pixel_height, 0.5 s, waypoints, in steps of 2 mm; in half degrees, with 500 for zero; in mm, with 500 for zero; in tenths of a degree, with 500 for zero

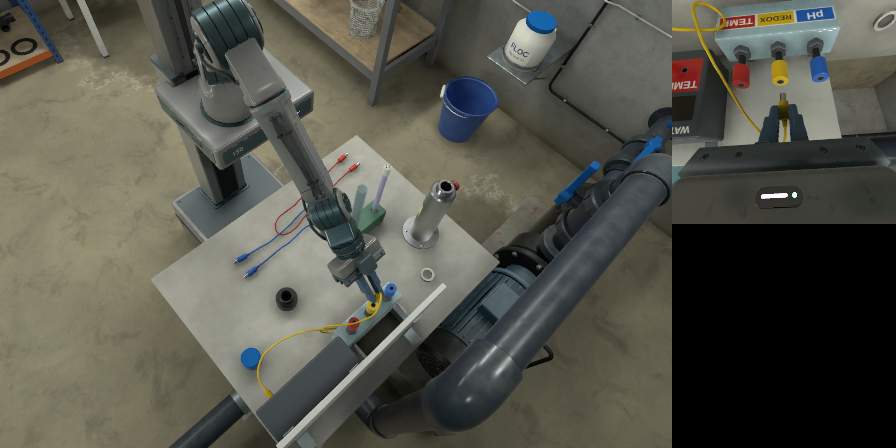R 148 876 292, 48 71 -51, 73 0 69, 12. Base. Camera 1867, 7 88 46, 100 -7 0

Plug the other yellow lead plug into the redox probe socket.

R371297482499500500488 B500500500
